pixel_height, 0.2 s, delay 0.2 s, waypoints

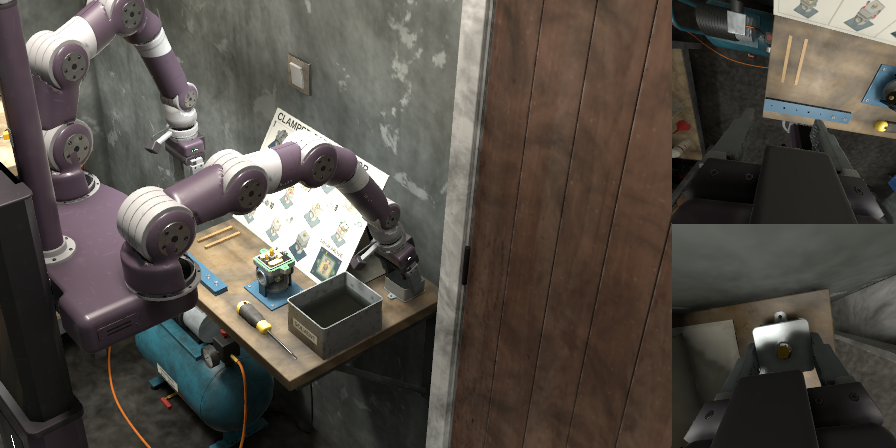R 157 1221 1626, 27 94 22, 65 0 -76, 68. L -339 1076 1801, 0 100 0, 63 0 -78, 78. Base. Camera 1255, 0 55 83, 100 0 0

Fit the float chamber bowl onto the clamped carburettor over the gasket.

R404261082501501501490 L187182179500501501500 B500500501
